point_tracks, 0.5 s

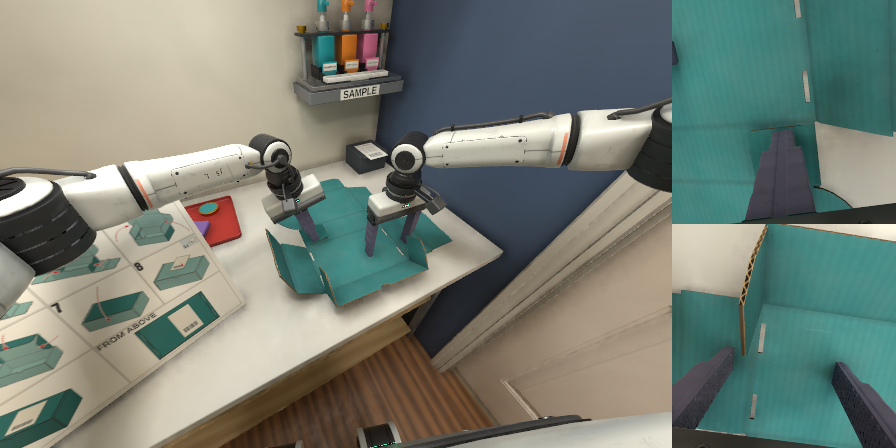R 136 53 591, 0 71 71, -92 28 -28, 99. L -60 31 605, 23 62 75, -88 46 -10, 0. Base. Head -9 45. Camera 467, 0 -71 -70
0: (395.3, 209.0, 0.506)
1: (405.3, 236.5, 0.608)
2: (366.6, 250.3, 0.574)
10: (296.5, 204.1, 0.515)
11: (309.3, 236.1, 0.604)
12: (315.9, 232.6, 0.606)
base: (0.000, 0.000, 0.000)
head: (-0.152, 0.779)

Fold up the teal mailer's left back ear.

0: (394.1, 214.0, 0.514)
1: (404.4, 240.4, 0.616)
2: (366.2, 254.5, 0.582)
10: (297.2, 198.0, 0.527)
11: (307.5, 230.2, 0.617)
12: (314.1, 227.0, 0.620)
